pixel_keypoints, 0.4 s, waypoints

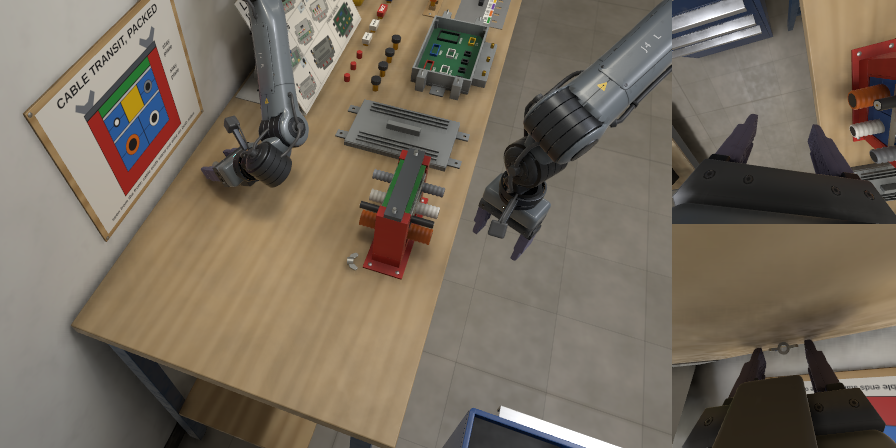R -259 -132 1165, -63 -9 77, -64 63 -44, 55. L 289 25 931, 0 58 82, -72 -57 40, 70. Base. Camera 894, 0 -58 -81

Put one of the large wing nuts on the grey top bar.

R410411502395396502370425501 L680457500 B500500500
